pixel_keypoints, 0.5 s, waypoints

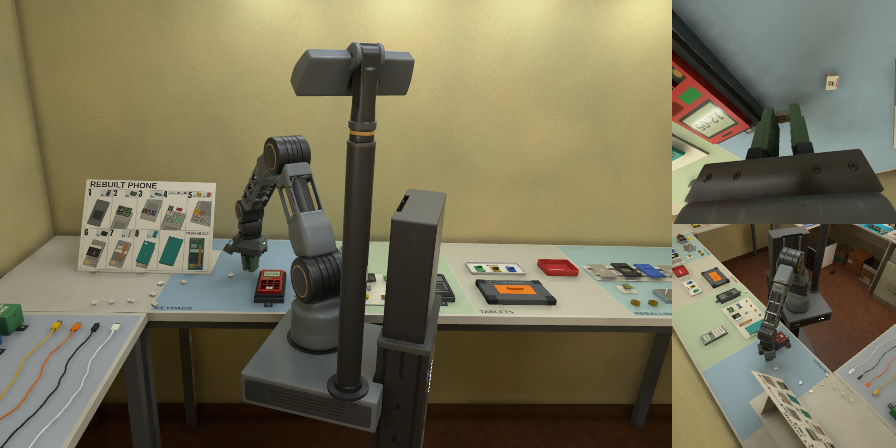R -272 133 1612, -4 93 35, -95 -15 28, 16. Base. Camera 735, 4 -94 -35

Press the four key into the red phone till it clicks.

R416499480418553478415550482
